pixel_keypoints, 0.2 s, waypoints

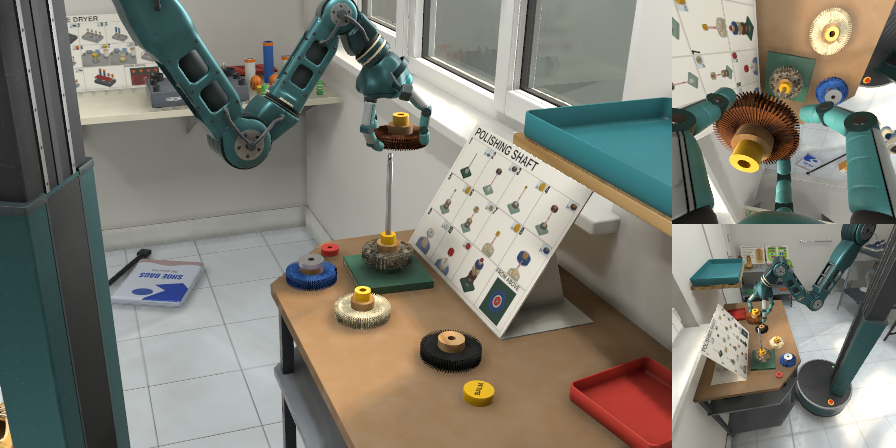R 95 -156 1435, 10 85 52, -98 1 18, 88, tips 0 -65 152, 24 14 149, -55 32 152. Base. Camera 749, 0 -91 -40

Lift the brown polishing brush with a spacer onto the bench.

R562298472592391475540393472t500520500i500500500m529487497 B500500500
